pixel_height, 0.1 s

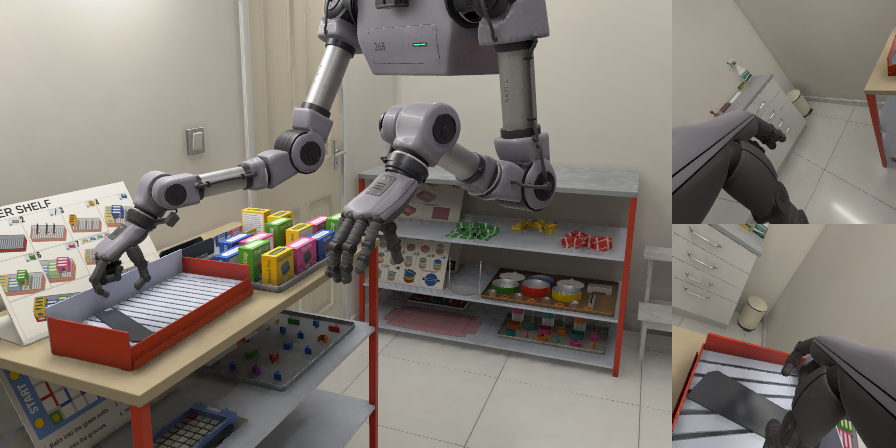R -443 444 1218, 0 100 0, -79 0 -61, 35, tips 16 12 114, 24 80 114, 5 43 74, -11 40 66, -27 38 59. L 42 289 899, 0 100 0, 82 0 57, 96, tips 15 12 123, 26 -105 124, 5 -106 125, -16 -106 122, -40 -102 103. Base. Camera 558, 0 25 97, 100 1 0

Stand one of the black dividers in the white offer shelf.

R121302089500509500501t500500499i500500499m500500501r500500500l500500500 L366263268500500500500 B500500500
